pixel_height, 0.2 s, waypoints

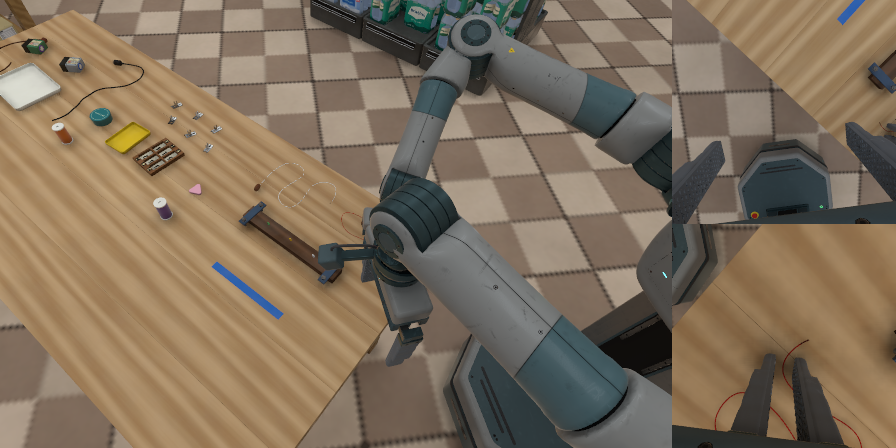R 153 887 512, 0 100 1, -100 0 3, 19. L 92 600 237, 0 100 0, -23 0 97, 128. Camera 899, 3 83 56, 100 -4 0

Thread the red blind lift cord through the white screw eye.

R383253012500500500485 L380314298500500500500
